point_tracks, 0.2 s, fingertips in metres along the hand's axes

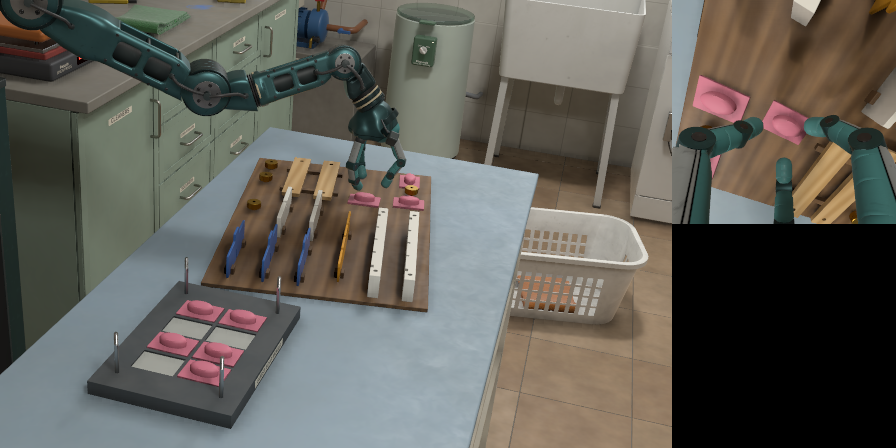R 66 -91 1897, -7 90 44, -98 -14 12, 49, tips 0 -33 152, 28 16 153, -29 17 153. Base. Camera 800, 8 -90 -44
0: (373.2, 121.0, 1.845)
1: (385.0, 179.9, 1.893)
2: (350.7, 175.3, 1.902)
3 thumb: (0.000, -0.033, 0.152)
4 index: (0.028, 0.016, 0.153)
5 middle: (-0.029, 0.017, 0.153)
base: (0.000, 0.000, 0.000)

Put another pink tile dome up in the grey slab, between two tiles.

0: (370.6, 127.7, 1.852)
1: (382.4, 186.3, 1.900)
2: (348.1, 181.7, 1.909)
4 index: (0.028, 0.017, 0.153)
